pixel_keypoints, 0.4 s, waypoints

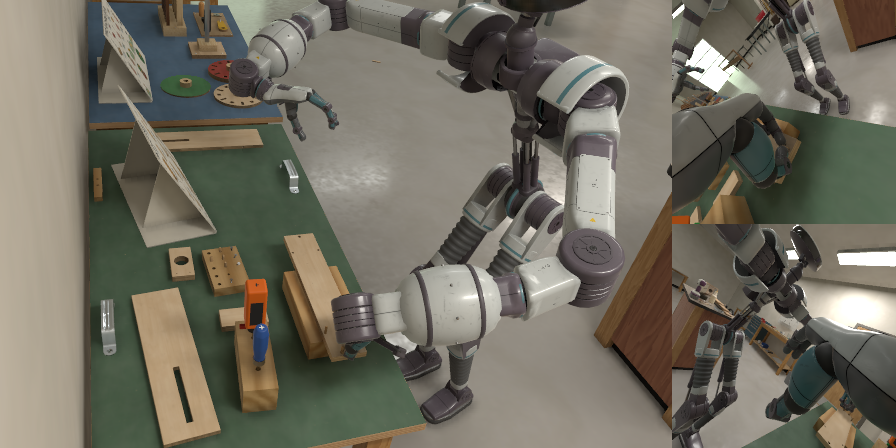R -55 -275 1781, 49 81 32, 78 -25 -58, 96, tips 21 0 153, 29 117 155, 6 117 154. L 38 265 1346, -24 70 67, -32 59 -74, 0, tips 24 -47 133, 27 -68 135, 9 -55 80. Base. Camera 1888, 13 -79 -60

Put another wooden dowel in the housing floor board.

R459301500464367501496345498t500500500i500500500 L531638507514692507517682507t504477487i504520488m500499499 B500500500
